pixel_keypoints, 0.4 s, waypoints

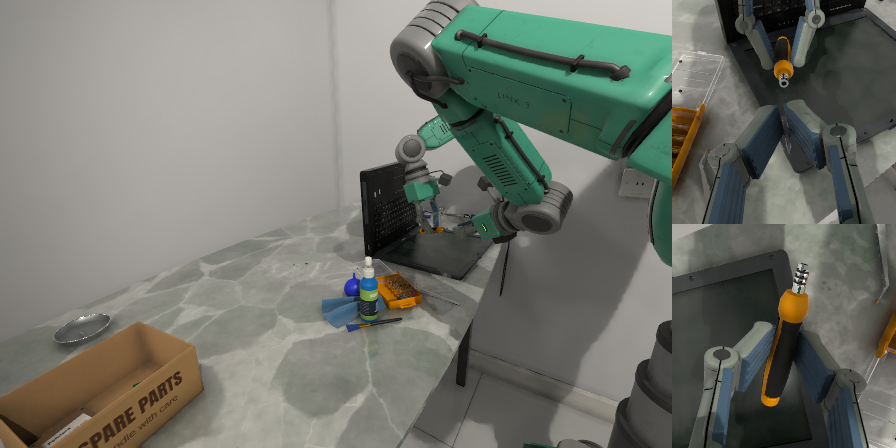R 261 12 860, 30 95 4, -88 30 -37, 16. L 298 13 769, -32 19 93, 83 -42 37, 5. Base. Camera 416, -5 -95 -31

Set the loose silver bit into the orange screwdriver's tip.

R585441489601503487594507493 L660487504624501502619506506 B500500500
